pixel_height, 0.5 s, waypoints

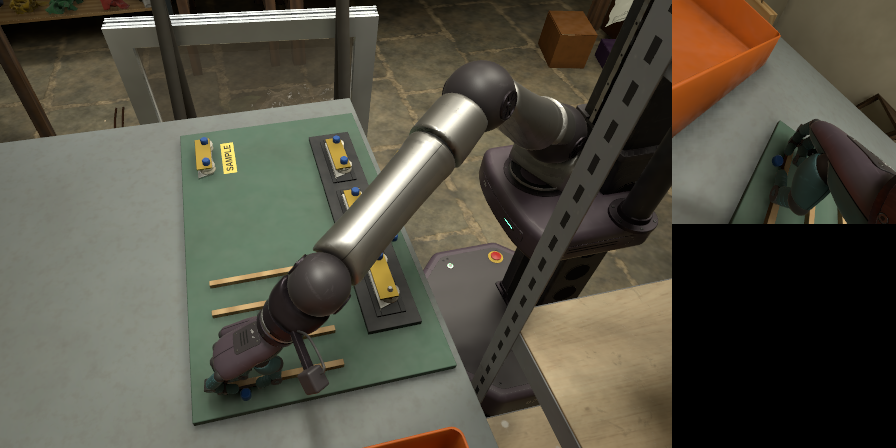R -123 711 311, 0 100 0, -98 0 -22, 12, tips 17 27 106, 17 66 108, 7 43 74, -10 41 66, -22 39 59. Base. Camera 737, 1 75 66, 100 -1 0

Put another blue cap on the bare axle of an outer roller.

R245393016500500500496t500504499i500496498m500500498r500500498l501501499
